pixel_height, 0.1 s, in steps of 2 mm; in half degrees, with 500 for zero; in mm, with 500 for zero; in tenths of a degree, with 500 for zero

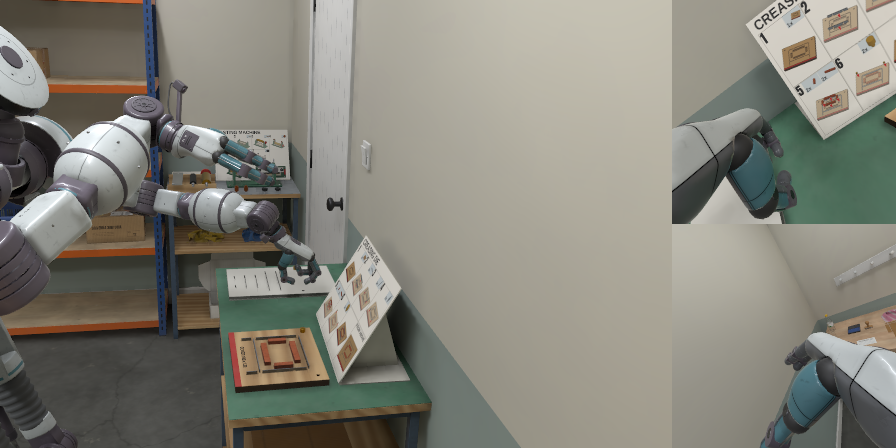R -148 294 1324, 84 43 32, 37 -2 -93, 119, tips 21 -14 152, 30 130 154, 6 130 155. L -91 835 2010, 1 100 0, -99 1 -14, 13, tips 25 -34 133, 26 -82 135, 9 -54 93. Base. Camera 1729, 1 30 95, 100 -3 0

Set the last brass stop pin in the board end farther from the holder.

R257164717500500500500t500500500 L297276447500500500499t500499500i500501500m500500499
